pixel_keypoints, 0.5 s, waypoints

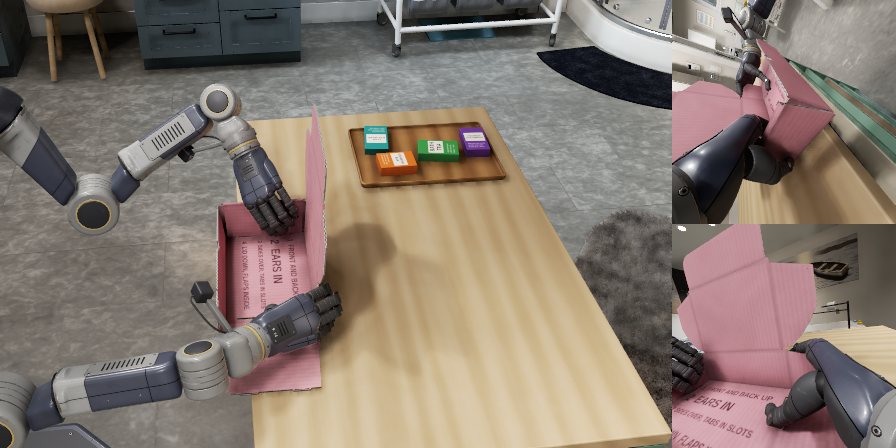R -52 126 1304, 18 -11 98, 90 -37 -21, 65, tips 17 7 122, 20 87 125, 3 89 125, -12 90 122, -27 79 111. L -109 -4 1479, 47 66 59, -12 -61 78, 13, tips 17 -41 123, 22 -69 124, 5 -70 123, -12 -69 121, -27 -70 109. Base. Camera 1783, 1 -79 -61

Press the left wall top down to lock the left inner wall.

R448643509440634508491603508t487490498i500498500m500500500r500500500l501500500 L397441504446489494446498501t498495498i500506500m500507500r500504500l500501500 B500500500
